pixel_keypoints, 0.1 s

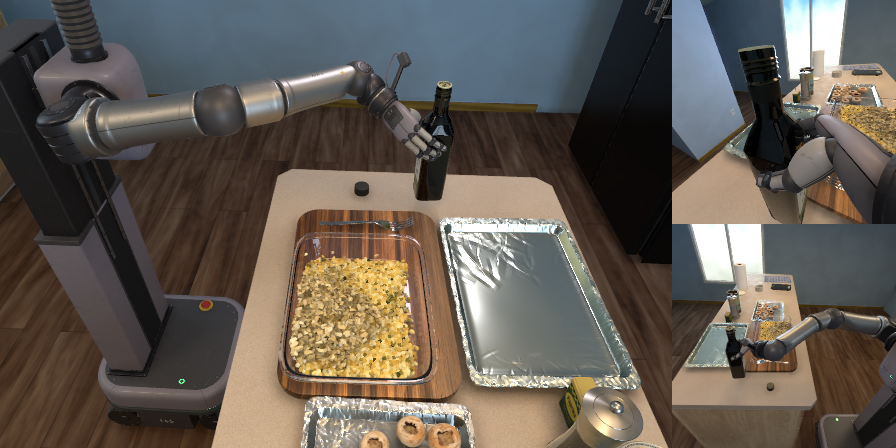R 201 -167 964, 83 38 41, 5 67 -74, 52, tips 12 6 104, 17 70 105, 3 70 105, -11 70 102. Camera 704, 0 -74 -67

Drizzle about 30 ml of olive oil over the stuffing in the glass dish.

R547321474592354470599378480t503536491i499479496m501488498r500495499
